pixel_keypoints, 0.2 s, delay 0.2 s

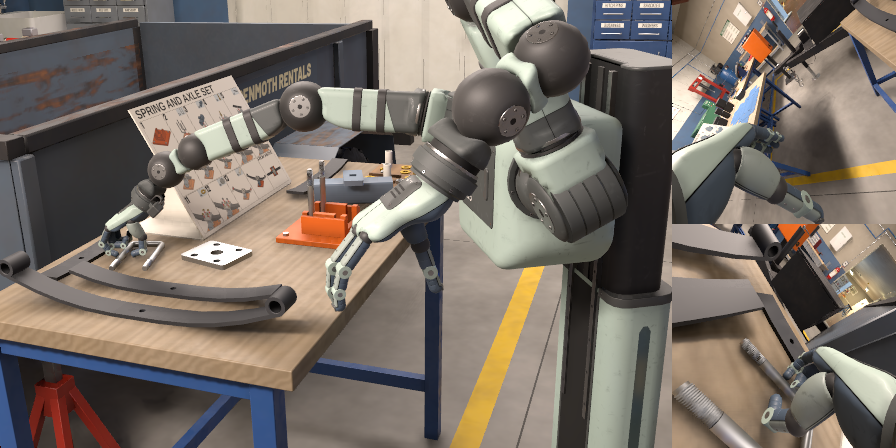R -414 66 1598, 3 94 33, -100 0 10, 14, tips 14 21 90, 14 58 91, 5 37 62, -8 34 55. L 50 63 797, 3 94 34, 99 -9 15, 81, tips 13 10 103, 18 -89 104, 3 -89 105, -11 -90 102. Base. Camera 1388, -3 -94 -34

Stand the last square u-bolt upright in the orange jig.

R283462500297549500284549500t500505500i501493500m500500500r500500499 L547419500 B500500500
